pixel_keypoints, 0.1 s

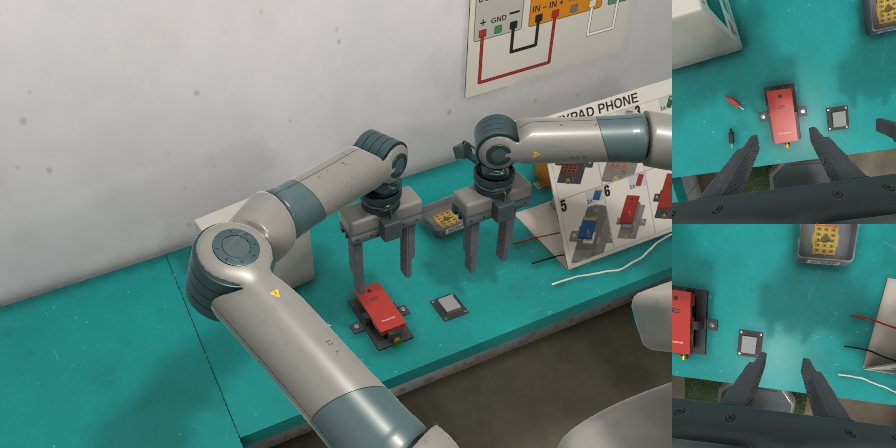R 275 63 1444, 6 76 65, 92 -30 27, 56. L 82 92 1374, 6 75 65, 91 -31 27, 80. Camera 1097, -6 -76 -65

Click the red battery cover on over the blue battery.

R653474500 L547492483574558484522585484
